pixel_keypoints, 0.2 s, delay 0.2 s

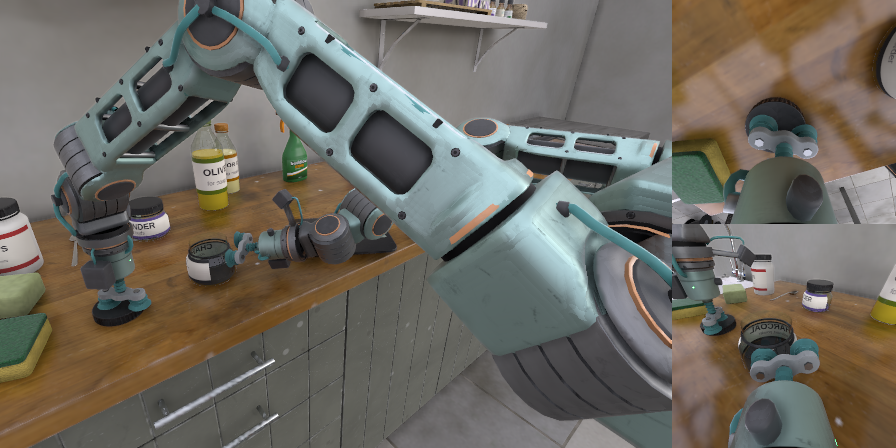R -188 46 681, -96 11 24, 11 -65 75, 0. L -334 127 582, -3 90 44, 100 4 0, 0. Camera 392, 2 -90 -44

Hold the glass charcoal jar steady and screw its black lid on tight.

R457528498396542501400531501 L271455460294564464281563463
